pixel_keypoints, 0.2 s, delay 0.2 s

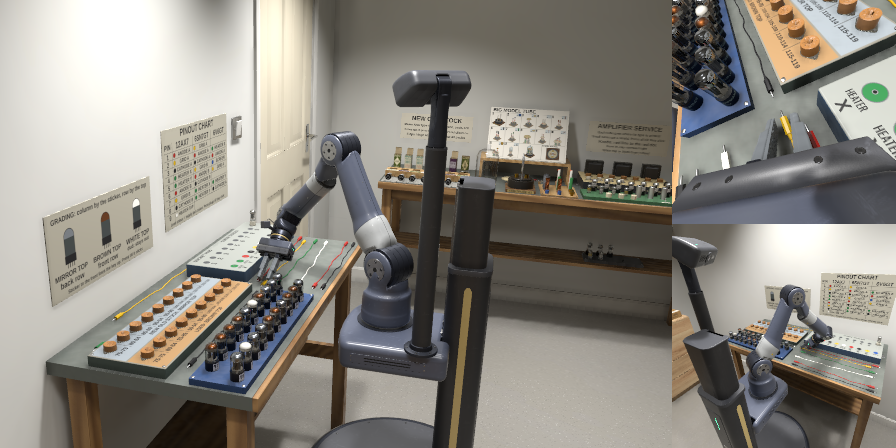R -220 161 1962, -31 84 -45, -92 -14 36, 21. Base. Camera 767, 3 -96 -29

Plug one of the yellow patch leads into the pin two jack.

R442533501
